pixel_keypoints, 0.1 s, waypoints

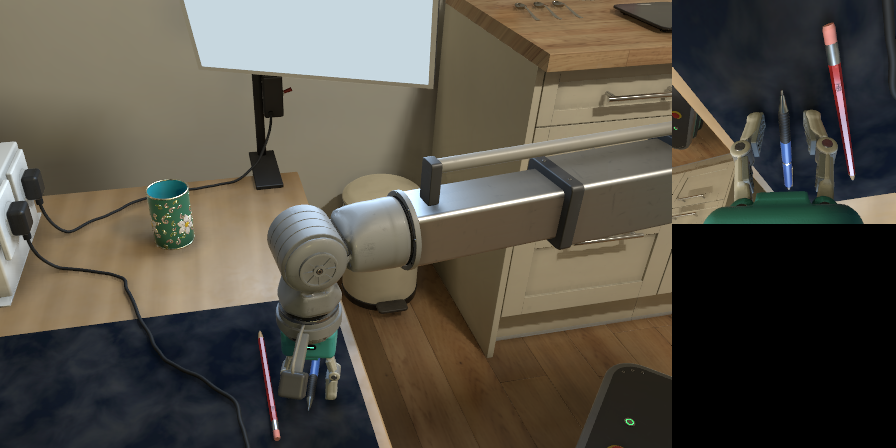R -28 188 736, 0 84 54, -100 -4 7, 33. Camera 1329, 0 -84 -54

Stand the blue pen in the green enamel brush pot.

R472623500483743501466742499
